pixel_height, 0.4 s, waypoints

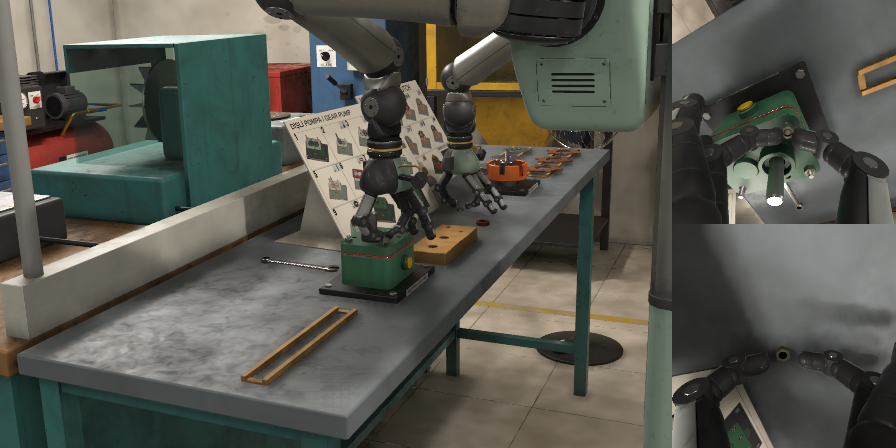R 282 503 2061, 1 100 0, 77 -1 -64, 24, tips 0 -22 129, 23 102 129, 0 20 130, -23 102 129. L 72 412 1478, 0 100 0, -81 0 -58, 7, tips 0 16 129, 23 -82 143, 0 -8 131, -23 -82 143. Base. Camera 511, -1 25 97, 100 4 0

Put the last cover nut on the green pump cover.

R460209002500500500498t500502500i500500500m500498500r500500500 L386238098500500500493t500495498i500500500m500504498r500500500 B500500500
